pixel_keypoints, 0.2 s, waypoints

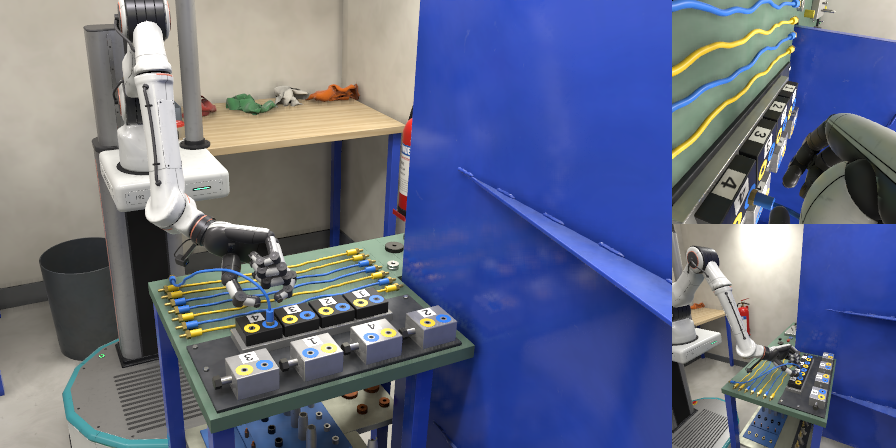R -131 157 1333, 37 76 -53, 90 -16 40, 13, tips 25 42 155, 25 91 157, 9 62 105, -14 57 93, -30 55 85. Base. Camera 787, 2 -91 -41

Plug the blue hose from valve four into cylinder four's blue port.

R413536526424606528436602526t500500500i500500500m500500500r500500500l500500500 B500500500
